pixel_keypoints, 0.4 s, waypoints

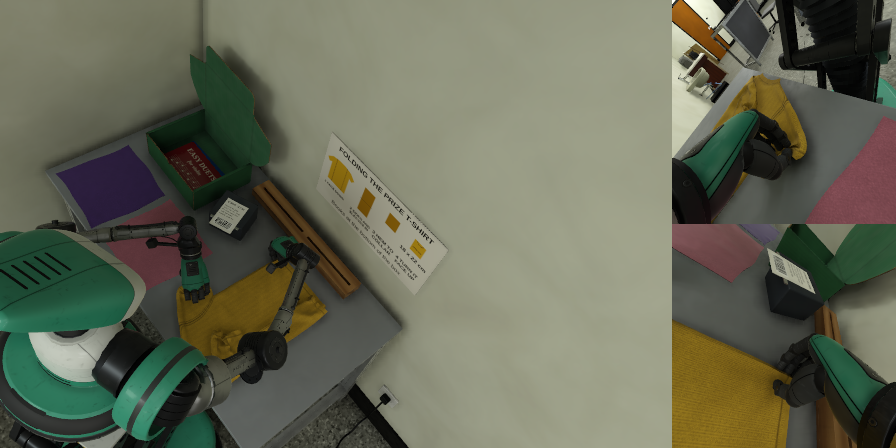R -188 119 1725, -19 53 83, -50 -78 38, 16, tips 16 32 123, 21 63 125, 4 64 125, -13 63 122, -28 65 109. L -440 204 1611, -20 53 82, -27 -84 48, 2, tips 16 -44 119, 20 -59 123, 4 -63 123, -13 -63 122, -27 -65 110. Base. Camera 1534, 19 -53 -82

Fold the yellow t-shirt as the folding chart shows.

R445527501443559502441552499t503529488i499484495m501490497r500495500l500496500 L353575500353599499354605501t502485493i500512496m500508499r500505500l500505500 B500500501
